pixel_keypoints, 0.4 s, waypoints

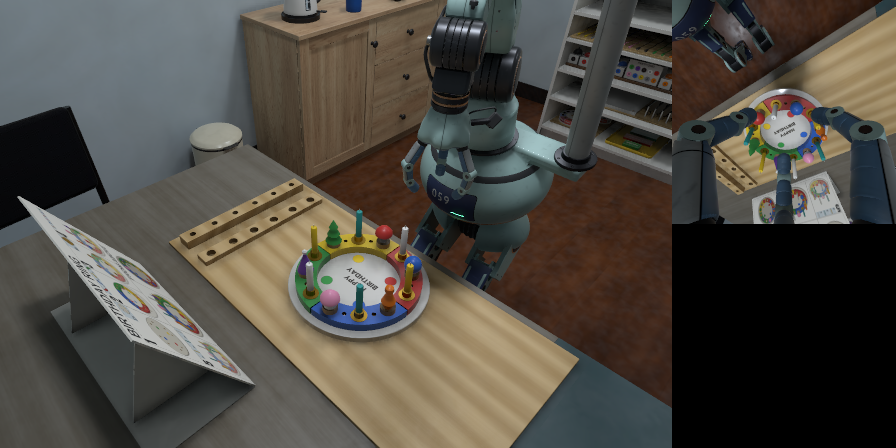R 187 -77 893, 0 78 63, -29 60 -74, 70, tips 0 -43 146, 38 21 147, -37 21 146. Base. Camera 744, 0 -78 -63

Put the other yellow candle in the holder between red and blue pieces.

done
